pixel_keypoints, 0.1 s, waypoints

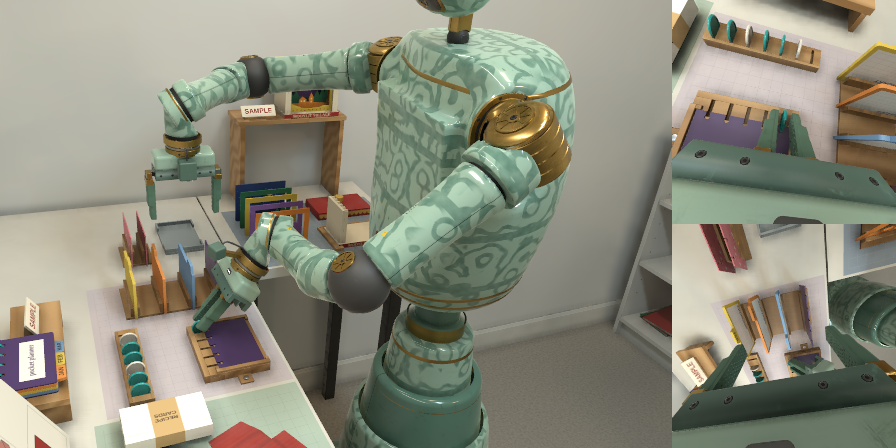R -296 -30 1257, -8 89 45, 91 -12 39, 110. L -247 178 1189, -65 76 9, -40 -44 81, 16. Base. Camera 1546, 8 -89 -44

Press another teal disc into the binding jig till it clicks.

R347390501315481500381472500 L395554480351621480356637480 B500500500
